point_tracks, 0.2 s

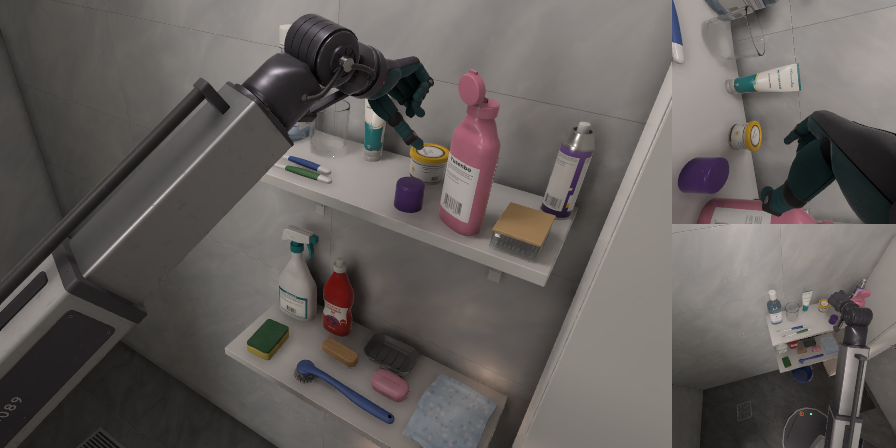R 124 -151 727, 66 60 44, 17 -70 70, 42, tips 15 6 122, 15 89 122, 6 36 86, -9 31 79, -18 32 70. Camera 1753, 4 -83 -55
0: (366.8, 64.7, 0.674)
1: (415.5, 135.4, 0.706)
2: (417.6, 113.0, 0.749)
3: (0.015, 0.006, 0.122)
4: (0.015, 0.089, 0.122)
5: (0.006, 0.036, 0.086)
6: (-0.009, 0.031, 0.079)
7: (-0.018, 0.032, 0.070)

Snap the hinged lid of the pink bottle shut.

0: (367.7, 47.8, 0.627)
1: (412.4, 129.0, 0.661)
2: (420.1, 105.5, 0.699)
3: (0.015, 0.008, 0.122)
4: (0.015, 0.086, 0.123)
6: (-0.009, 0.031, 0.077)
7: (-0.018, 0.032, 0.071)
